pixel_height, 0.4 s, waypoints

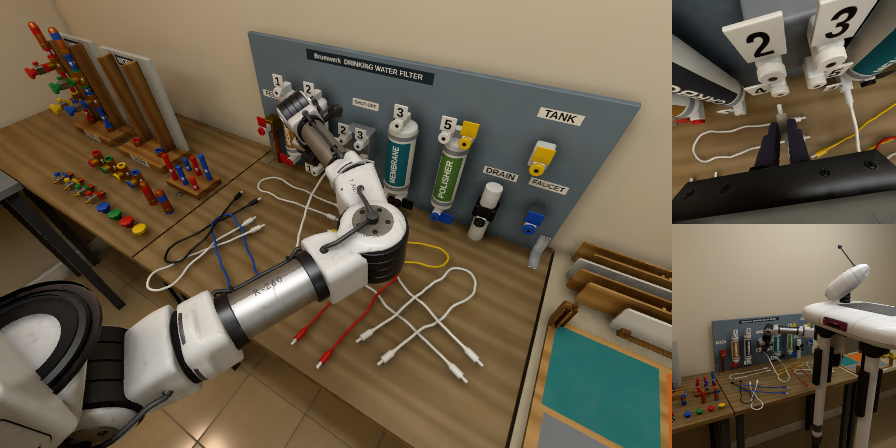R -34 524 712, 26 89 38, 84 -1 -54, 12. Base. Camera 684, -3 72 69, 100 4 0

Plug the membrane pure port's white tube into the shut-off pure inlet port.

R332164160500499500488 B500500500
